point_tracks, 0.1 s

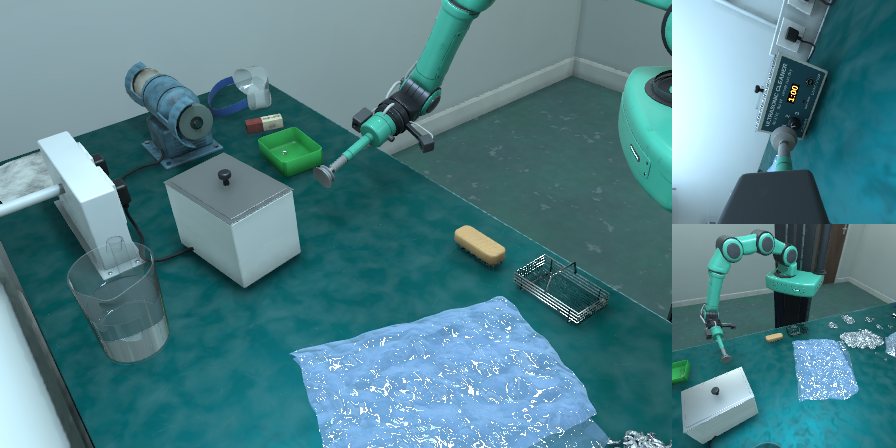R -25 -81 1150, -68 62 -39, -4 50 87, 40. Camera 704, -8 -81 -59
0: (366.1, 138.3, 1.197)
1: (321.4, 167.2, 1.124)
2: (320.6, 186.3, 1.176)

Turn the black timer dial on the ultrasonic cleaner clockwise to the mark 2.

0: (364.1, 141.3, 1.197)
1: (319.2, 170.5, 1.124)
2: (318.5, 189.4, 1.176)
